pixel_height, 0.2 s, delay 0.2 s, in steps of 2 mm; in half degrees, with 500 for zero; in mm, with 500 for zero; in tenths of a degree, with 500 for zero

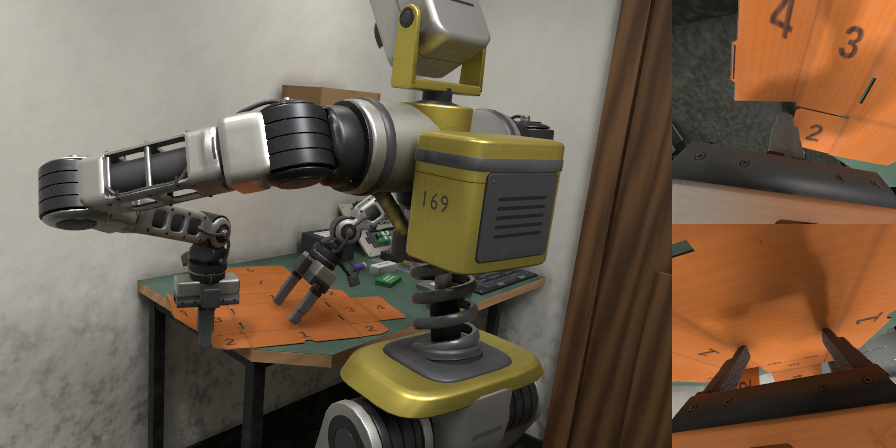R -70 438 1132, -54 81 -23, 39 0 -92, 101. L -207 447 965, 0 100 0, 92 0 39, 0. Base. Camera 1257, 2 21 98, 100 -8 0

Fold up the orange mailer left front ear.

R286311405500500499501 L210325417500500500500 B500500500
